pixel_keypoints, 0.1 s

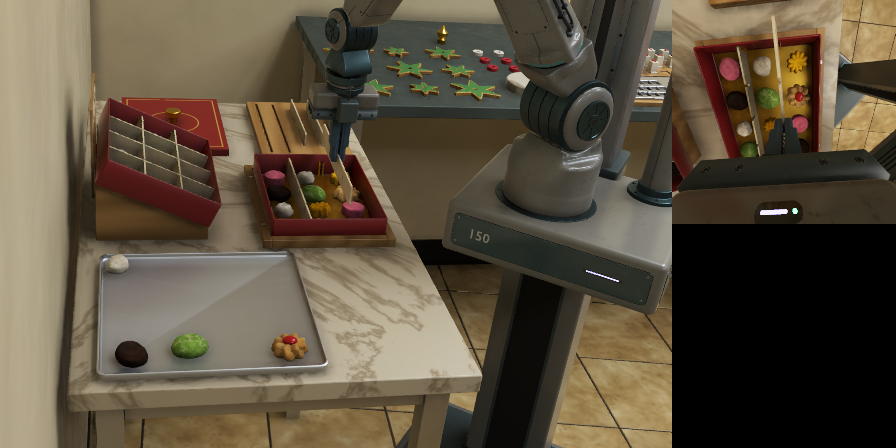R 2 -122 1647, -11 86 49, 98 -1 22, 2. Base. Camera 755, 10 -88 -47

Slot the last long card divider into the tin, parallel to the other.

R508312499496407500505408499 B500500500
